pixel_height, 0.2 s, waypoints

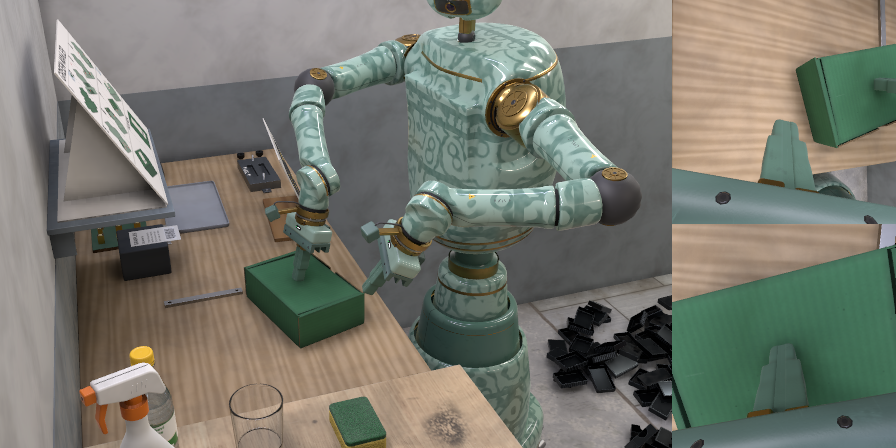R -92 829 1383, -22 96 -15, -54 0 84, 0. L 50 736 1183, -49 85 20, -8 -27 96, 0. Base. Camera 917, -1 46 89, 100 2 0

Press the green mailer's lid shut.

R298266103 L362284178494505503500 B500500500
